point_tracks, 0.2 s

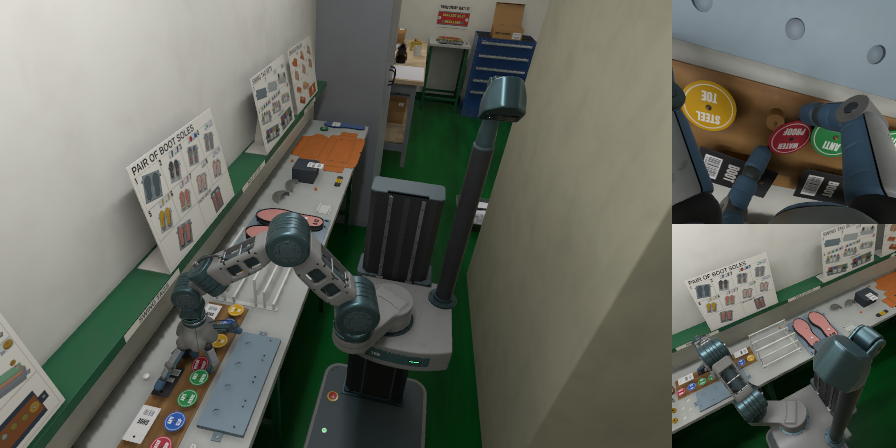R -369 376 1155, -5 83 56, -66 40 -64, 160, tips 0 -126 136, 34 0 158, 0 126 136, -34 0 158. Base. Camera 1855, 5 -82 -56
0: (195.6, 329.7, 1.088)
1: (228.2, 340.5, 1.213)
2: (171.8, 380.1, 1.097)
3: (0.000, -0.126, 0.136)
4: (0.034, 0.000, 0.158)
5: (0.000, 0.126, 0.136)
6: (-0.034, 0.000, 0.158)
base: (0.000, 0.000, 0.000)

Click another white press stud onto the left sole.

0: (194.7, 330.1, 1.086)
1: (226.0, 339.7, 1.214)
2: (172.4, 382.1, 1.092)
